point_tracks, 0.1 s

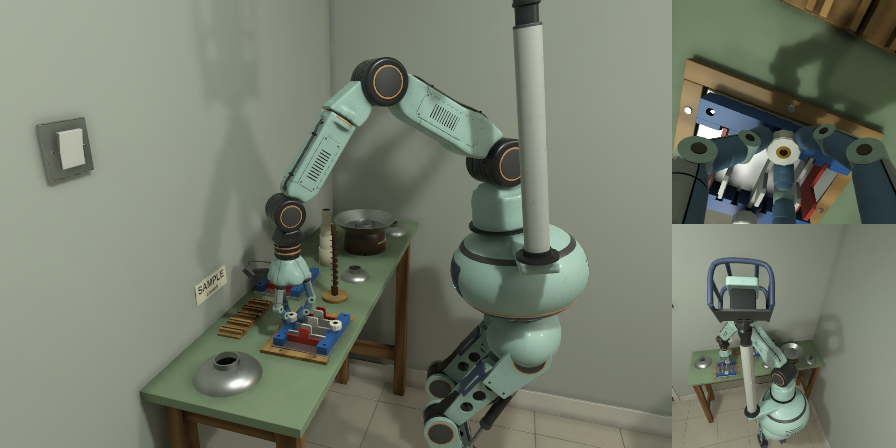R -104 211 1173, 2 94 33, 46 -30 84, 22, tips 0 -19 146, 16 10 146, -17 9 146. Base. Camera 634, -2 -94 -33
0: (287.5, 266.4, 1.134)
1: (285.4, 317.6, 1.156)
2: (295.0, 309.5, 1.191)
3: (0.000, -0.019, 0.146)
4: (0.016, 0.010, 0.146)
5: (-0.017, 0.009, 0.146)
base: (0.000, 0.000, 0.000)

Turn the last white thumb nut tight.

0: (287.6, 266.3, 1.134)
1: (285.4, 315.6, 1.164)
2: (295.0, 311.4, 1.182)
3: (0.000, -0.019, 0.145)
4: (0.015, 0.009, 0.145)
5: (-0.016, 0.009, 0.146)
